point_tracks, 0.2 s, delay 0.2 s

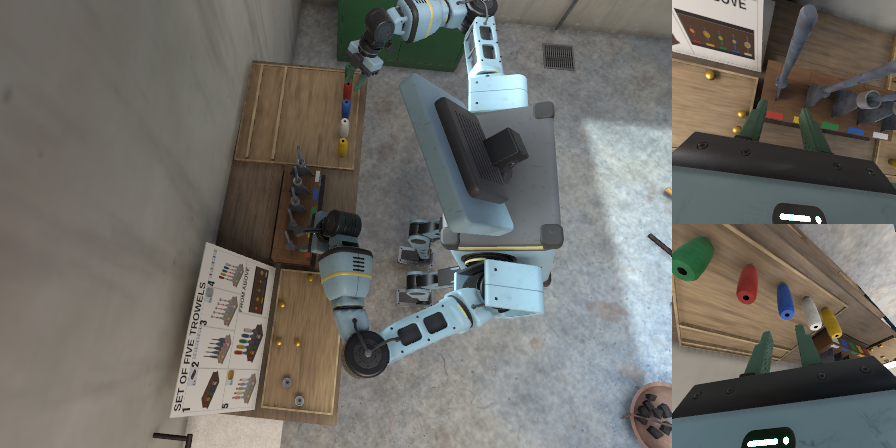R 55 -460 1310, -34 53 78, 64 73 -23, 32. L -90 46 1160, -52 21 83, 10 -95 30, 45. Base. Camera 1282, 2 -31 -95
0: (366.3, 50.7, 1.217)
1: (346.5, 77.3, 1.316)
2: (356.9, 87.8, 1.304)
10: (324.5, 231.0, 1.060)
11: (305.4, 228.3, 1.170)
12: (302.5, 249.7, 1.150)
base: (0.000, 0.000, 0.000)

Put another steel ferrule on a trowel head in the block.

0: (366.2, 50.9, 1.217)
1: (346.5, 77.5, 1.316)
2: (356.9, 88.0, 1.305)
10: (319.5, 267.5, 1.051)
11: (300.9, 261.4, 1.160)
12: (297.9, 283.6, 1.141)
